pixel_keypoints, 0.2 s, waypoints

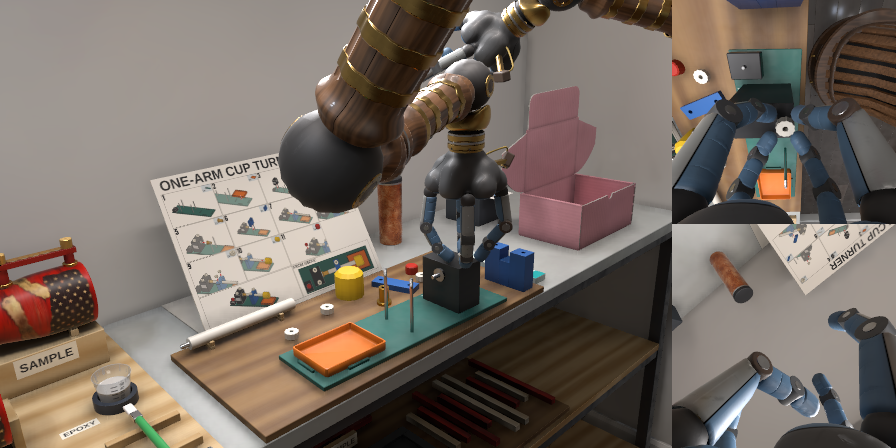R 202 -281 1197, -63 43 65, -51 -86 7, 18, tips 0 34 121, 71 16 184, 0 72 179, -77 0 179. L 222 49 1040, 5 95 31, 99 -1 -14, 32, tips 0 26 178, 26 0 179, 0 -26 178, -26 0 179. Base. Camera 515, -5 -95 -32

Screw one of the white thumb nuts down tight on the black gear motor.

R647233500604298500596278500t500500500i500499500m500500500r500499500 L628441500639538510615544489t500500500i500500500m500500500r500500500 B500500500
